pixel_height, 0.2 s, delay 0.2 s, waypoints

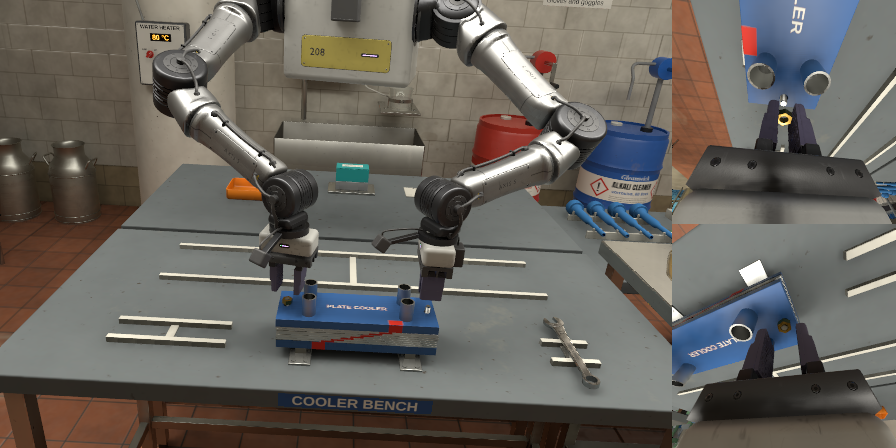R -63 480 849, 0 100 0, -98 0 22, 30. L 197 480 844, 0 100 0, 7 0 100, 16. Base. Camera 606, 2 39 92, 100 -5 0

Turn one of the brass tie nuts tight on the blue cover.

R286294100500508500499 L427299106500502500484 B500500500
